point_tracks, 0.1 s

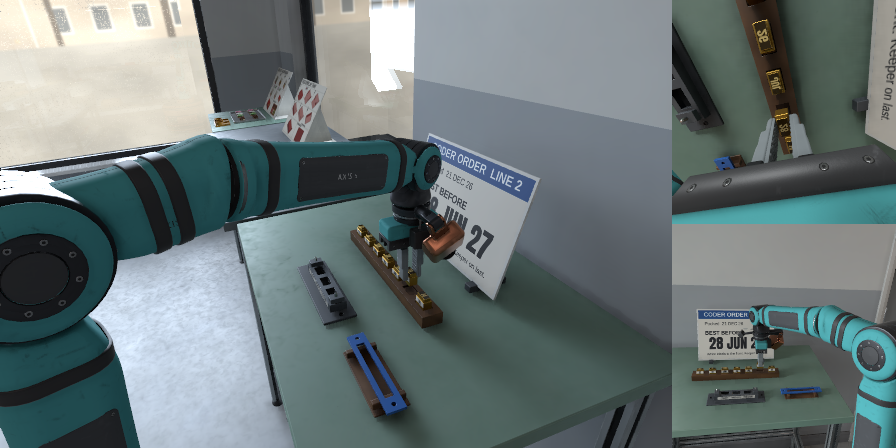R 148 95 795, 8 89 45, 95 -21 25, 17. Camera 524, -7 -89 -45
0: (409.8, 216.7, 0.741)
1: (400.8, 272.9, 0.791)
2: (417.6, 268.4, 0.800)

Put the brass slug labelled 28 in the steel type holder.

0: (393.5, 205.9, 0.746)
1: (389.5, 261.3, 0.798)
2: (398.5, 259.0, 0.803)
